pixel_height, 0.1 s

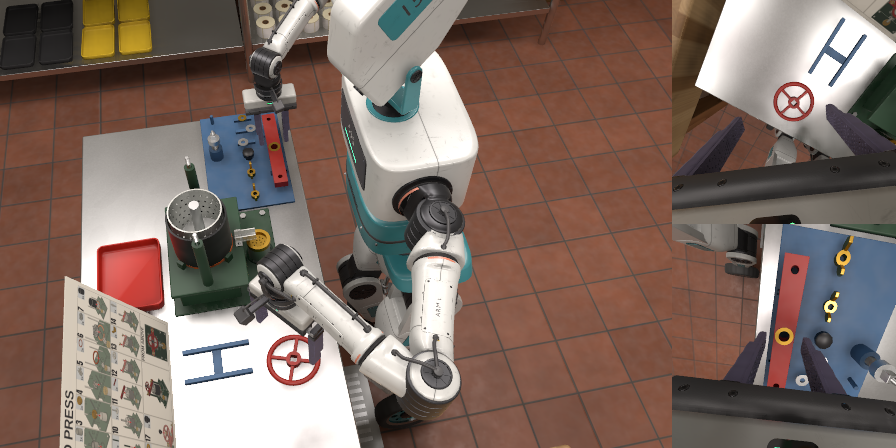R -150 1344 1222, 0 100 0, -98 0 -20, 54. L -78 1205 576, 0 100 0, -77 0 64, 128. Base. Camera 1409, 1 82 57, 100 -1 0

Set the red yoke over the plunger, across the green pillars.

R273138061 L287335205500500500500
